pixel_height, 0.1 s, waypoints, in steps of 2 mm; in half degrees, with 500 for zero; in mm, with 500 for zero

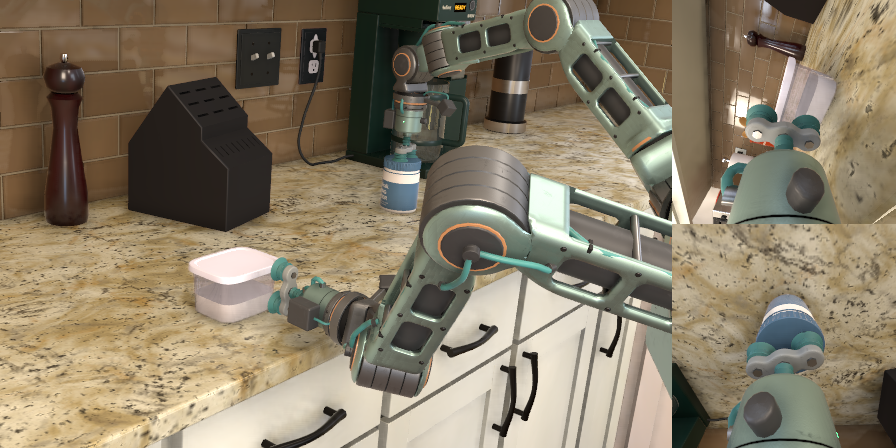R 164 403 1722, -1 100 0, -45 0 -89, 0. L -46 442 1113, -77 -5 64, -4 100 3, 40. Camera 1475, 2 30 95, 100 -7 0

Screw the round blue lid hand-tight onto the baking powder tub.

R402168528499522499500 L275285516499501499500
